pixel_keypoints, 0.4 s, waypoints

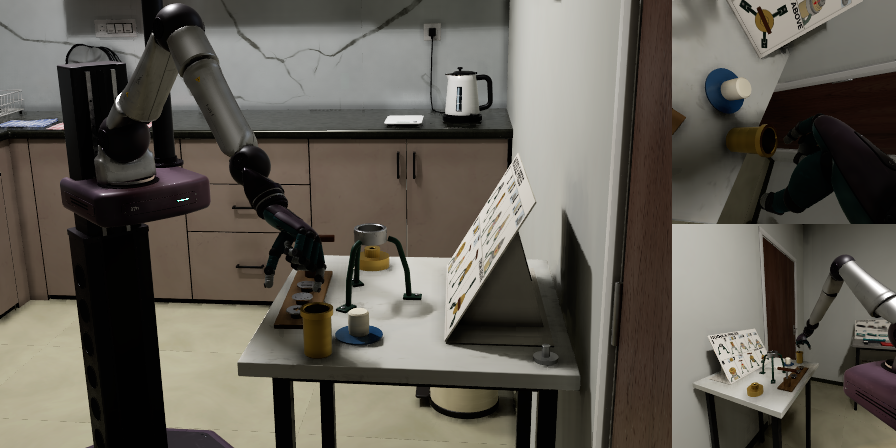R -75 102 1472, -14 95 -26, 95 6 -29, 50, tips 15 2 125, 15 91 126, 6 44 75, -10 40 66, -21 39 59. Base. Camera 630, -3 -96 -28

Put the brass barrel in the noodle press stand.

R488515496459611495501616496t500500500i500500500m500500500r500500500l499500500
